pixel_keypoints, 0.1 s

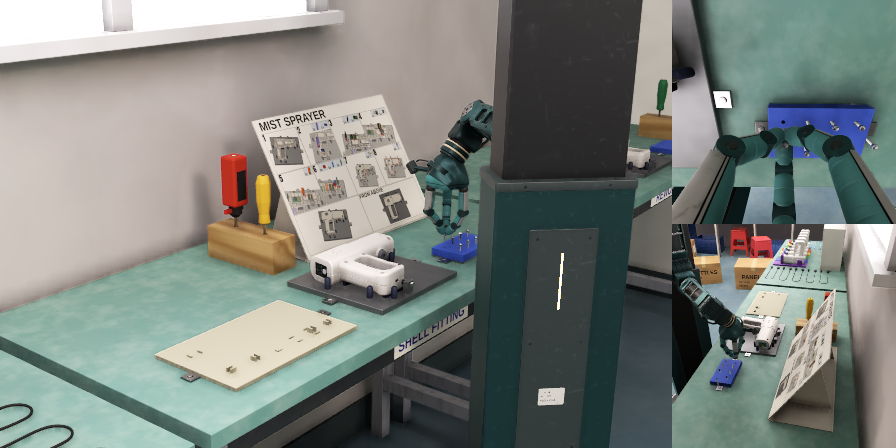R 237 6 1986, 0 95 30, 93 -11 36, 0, tips 0 -7 152, 8 4 152, -6 4 152. Base. Camera 674, 0 -95 -30

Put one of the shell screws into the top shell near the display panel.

R608418498t500505498i493495496m507496496 B500500500
